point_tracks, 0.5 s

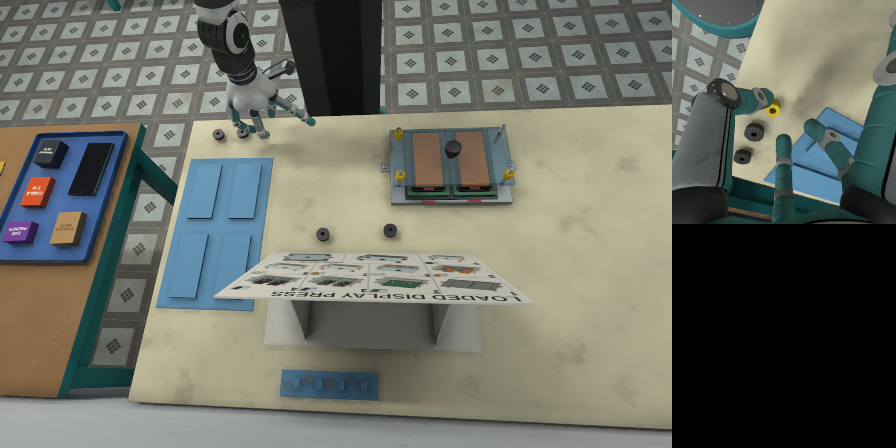R -172 -244 862, 10 39 92, -46 84 -30, 43, tips 0 -30 146, 113 -37 129, 18 24 146, -18 24 146, -112 -36 129. Base. Camera 739, -10 -39 -92
0: (247.2, 84.6, 0.752)
1: (270.2, 111.8, 0.872)
2: (256.5, 131.6, 0.852)
3: (0.000, -0.030, 0.146)
4: (0.113, -0.037, 0.129)
5: (0.018, 0.024, 0.146)
6: (-0.018, 0.024, 0.146)
7: (-0.112, -0.036, 0.129)
base: (0.000, 0.000, 0.000)

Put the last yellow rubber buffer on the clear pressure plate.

0: (240.7, 89.8, 0.773)
1: (263.6, 115.6, 0.893)
2: (250.1, 135.1, 0.874)
5: (0.017, 0.024, 0.147)
6: (-0.018, 0.024, 0.147)
7: (-0.112, -0.037, 0.130)
